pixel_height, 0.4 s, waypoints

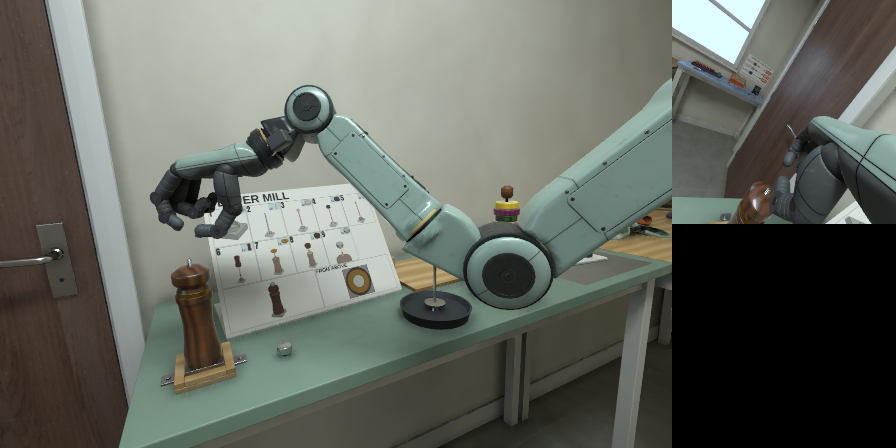R -232 95 487, -37 93 -6, -93 -37 8, 7, tips 22 38 129, 24 75 130, 8 52 90, -14 48 80. Base. Camera 325, -1 19 98, 100 6 0

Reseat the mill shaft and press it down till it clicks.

R187231232498511504499t500500499i500500500m500500500r500500500
